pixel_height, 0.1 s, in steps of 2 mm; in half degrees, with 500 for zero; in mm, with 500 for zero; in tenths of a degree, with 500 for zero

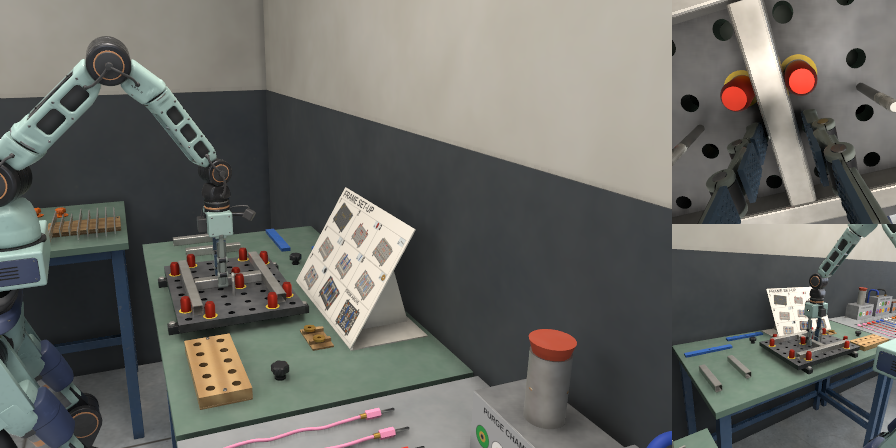R -305 587 1465, 0 100 0, 34 0 -94, 37. Base. Camera 1454, 0 29 96, 100 1 0

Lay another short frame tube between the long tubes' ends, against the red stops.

R220273436500500500500
